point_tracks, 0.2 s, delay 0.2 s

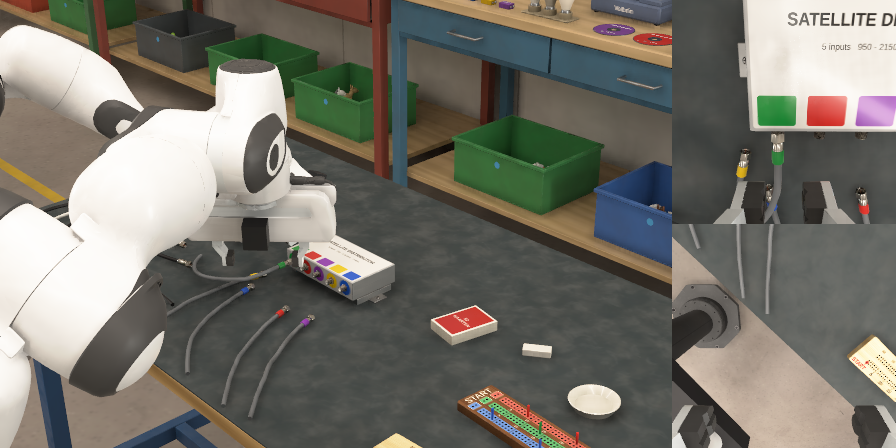R -99 44 1517, 3 84 54, 100 1 -8, 80. L -92 18 1973, 18 82 54, 65 31 -69, 21. Camera 968, -3 -90 -44
0: (255.7, 179.2, 1.453)
1: (225.3, 255.4, 1.521)
2: (298.5, 256.3, 1.513)
10: (268.8, 175.5, 1.909)
11: (290.2, 236.9, 1.959)
12: (275.8, 229.5, 1.988)

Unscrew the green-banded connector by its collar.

0: (255.5, 179.2, 1.453)
1: (225.1, 255.3, 1.521)
2: (298.3, 256.3, 1.513)
10: (269.0, 179.4, 1.911)
11: (291.0, 240.2, 1.963)
12: (276.6, 232.7, 1.991)
